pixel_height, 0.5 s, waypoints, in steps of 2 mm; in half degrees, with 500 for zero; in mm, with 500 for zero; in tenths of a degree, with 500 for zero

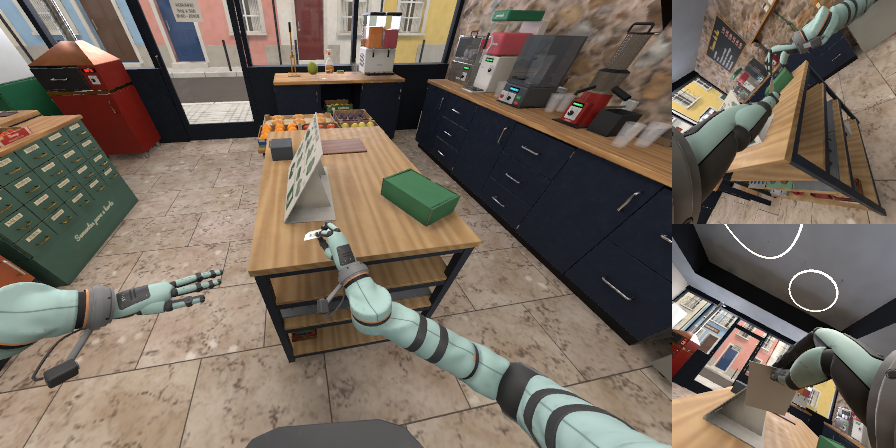R -35 380 378, -51 39 77, -3 -90 44, 0, tips 13 34 104, 17 42 105, 3 46 104. L -292 425 215, 21 96 19, -72 28 -63, 24, tips 47 -87 63, 22 -118 85, 4 -129 86. Base. Camera 1418, 0 67 74, 100 -1 0

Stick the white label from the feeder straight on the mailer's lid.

R319235519t501504499i499496498m500498499 L186309496500500500501t500500501i500498497m500500500 B513344571
